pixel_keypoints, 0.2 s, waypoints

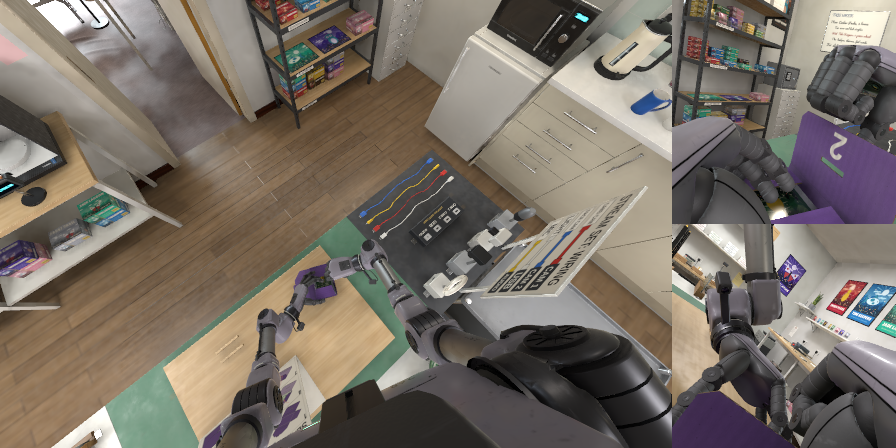R -32 219 909, -50 41 76, -82 4 -57, 9, tips 15 17 108, 22 42 64, 5 40 64, -11 38 59, -27 36 54. L -63 274 943, 77 -4 64, 14 99 -10, 67, tips 15 2 125, 23 -80 125, 5 -81 125, -17 -117 115, -34 -76 109. Base. Camera 1026, 0 -33 -94

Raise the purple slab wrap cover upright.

R502571505487581499484582506t499501500i500500500m500500500r500499501l500499500 L459606500485609500483582499t500498500i500500500m500500500r500501500l500500500 B500500500
